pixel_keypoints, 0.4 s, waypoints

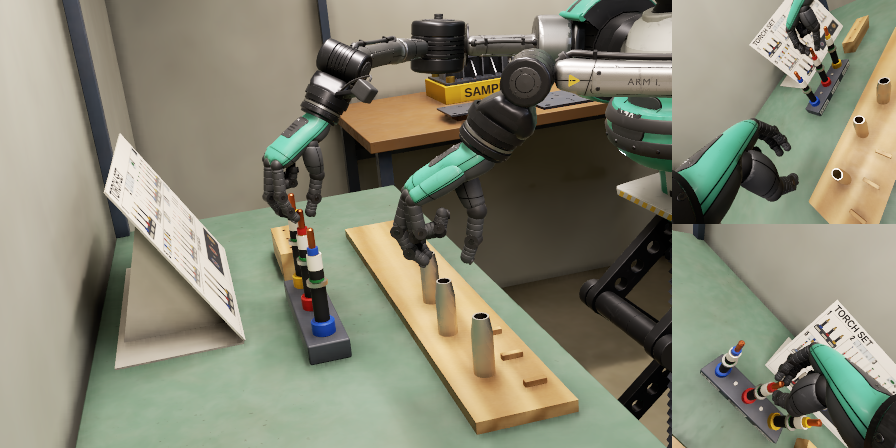R -51 -20 1167, 13 93 34, -91 25 -34, 12, tips 15 33 125, 24 60 125, 7 60 126, -10 41 66, -22 39 60. L 124 32 912, 13 94 32, 94 -1 -34, 34, tips 15 -22 124, 24 -71 125, 6 -71 125, -10 -40 66, -21 -39 59. Base. Camera 519, -12 -94 -32

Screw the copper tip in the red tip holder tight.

R452359501467473505460483495t500505500i500497500m500496500r500500499l500500500 L597388501633540500582540502t500500500i500500500m500500500r500499499l500500499 B500500499
